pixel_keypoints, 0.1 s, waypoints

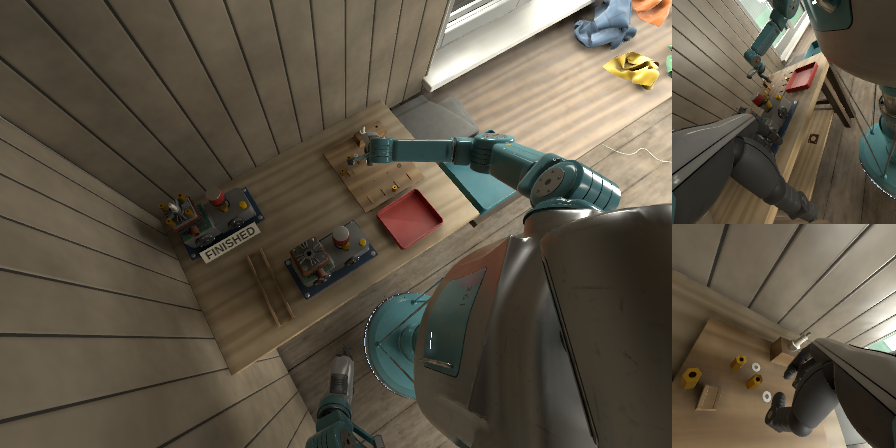R 113 -238 1095, 3 33 94, -5 -94 34, 13, tips 17 27 106, 17 67 108, 6 43 74. L 19 349 744, 3 35 94, -5 94 -35, 64, tips 15 7 124, 15 -100 125, 7 -44 75. Base. Camera 993, -3 -35 -94

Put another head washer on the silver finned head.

R534376535532413530531397533t500500500i500500500m500500500 L507725500506745501508692499t500500500i500499500m500500500 B500500500
